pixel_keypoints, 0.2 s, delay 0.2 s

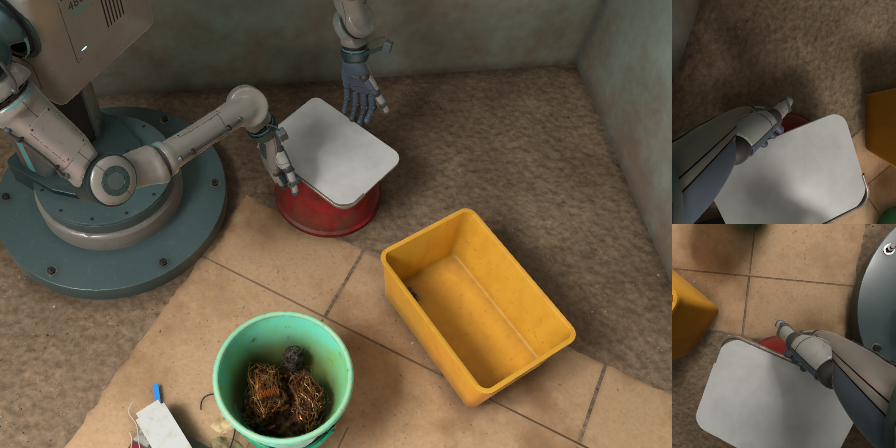R -66 -136 1640, 77 4 64, -41 80 44, 0, tips 65 95 79, 23 88 110, 4 93 115, -14 87 111, -33 77 96. L 50 -244 1713, -21 98 -3, -34 -10 -94, 0, tips 65 -95 80, 24 -89 110, 5 -94 115, -14 -87 111, -33 -77 96. Camera 1516, 5 -54 -84

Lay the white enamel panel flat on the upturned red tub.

R428396505475395502472406503t500500500i500501501m499473498r501502500l500500500 L527276502515348498518351498t500500500i500500500m498529496r500500500l500500500
